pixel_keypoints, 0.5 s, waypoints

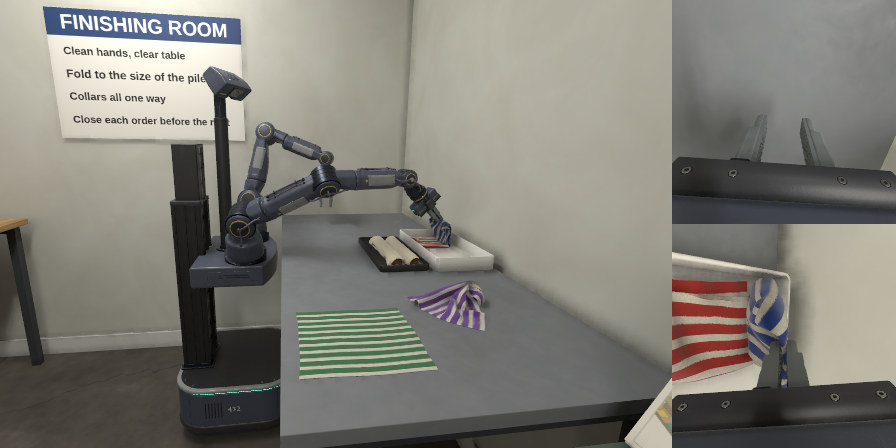R 403 -22 1411, 65 66 38, 69 -72 7, 5. L -49 -95 1757, -1 98 22, -99 2 -15, 36. Base. Camera 401, 1 -97 -22

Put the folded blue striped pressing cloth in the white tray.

R579468511589508505597500506 L489433500483470500495470500 B500500500
